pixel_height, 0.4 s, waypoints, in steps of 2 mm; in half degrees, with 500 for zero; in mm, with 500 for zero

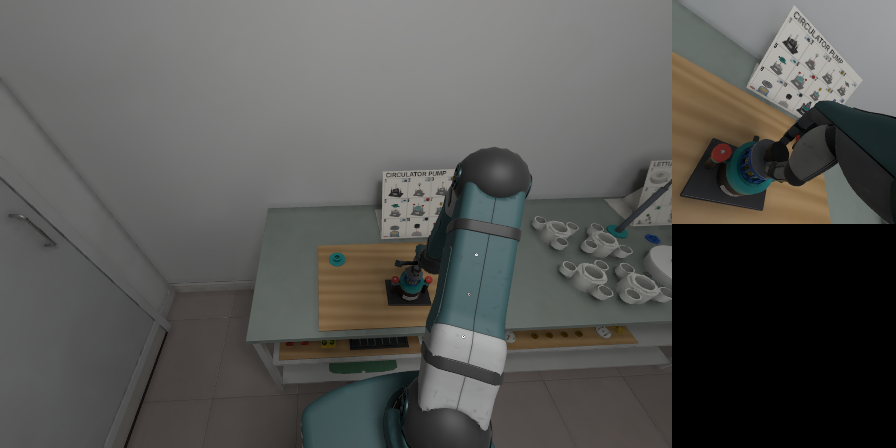R 274 805 547, 0 100 1, 29 0 96, 17, tips 16 24 124, 15 68 125, 7 45 76. Camera 1739, 0 73 68, 100 0 0

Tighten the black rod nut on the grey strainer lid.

R416267467500500500496t481505500i519496499m500500499
